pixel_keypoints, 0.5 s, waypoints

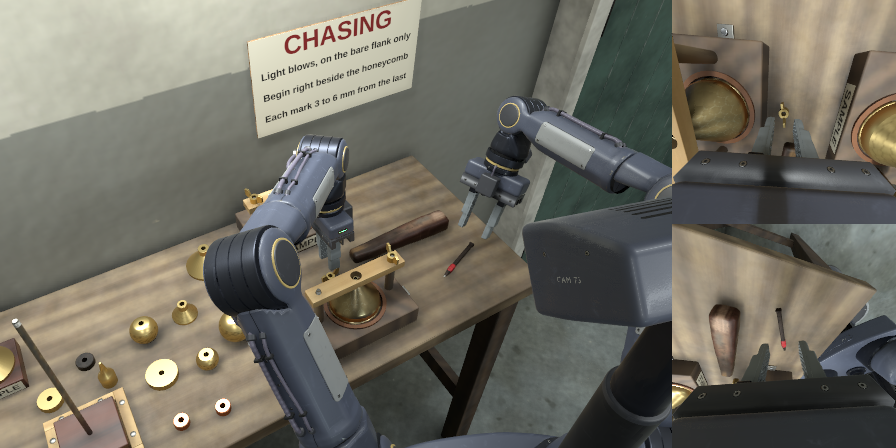R 268 4 1109, -27 86 43, 78 46 -43, 40. L -13 62 1072, 4 76 65, -50 -55 67, 25. Base. Camera 869, 1 -70 -72

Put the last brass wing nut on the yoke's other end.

R662418500 L490501526487562524499583525 B500500500
